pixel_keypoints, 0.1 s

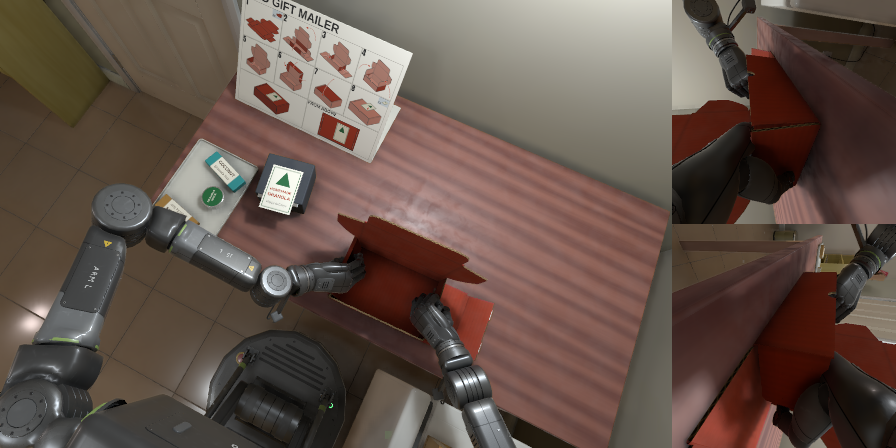R 231 177 948, 38 -51 77, -88 -46 13, 0, tips 17 36 106, 20 50 105, 7 48 65, -10 43 56, -22 41 51. L 21 92 966, 31 -44 84, -91 -38 14, 15, tips 15 -40 123, 20 -71 125, 4 -69 123, -13 -67 121, -27 -76 110. Base. Camera 1870, 1 -29 -96

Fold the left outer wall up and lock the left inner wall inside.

R584664507599613507591607507t503523484i504483487m500498499r500500500l501499501 L493604505505554501512560504t505465479i500517495m500504498r500497501l500500500 B500500500
